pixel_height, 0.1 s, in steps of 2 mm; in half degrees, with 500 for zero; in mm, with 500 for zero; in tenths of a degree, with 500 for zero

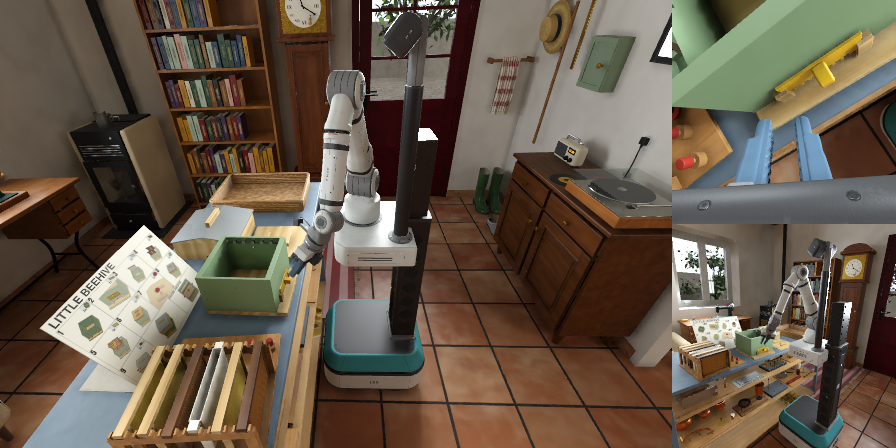R -157 686 767, -53 85 -2, 46 30 83, 18. Base. Camera 1647, -2 55 84, 100 4 0

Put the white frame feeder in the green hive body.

R292272488482529495500 B500500500
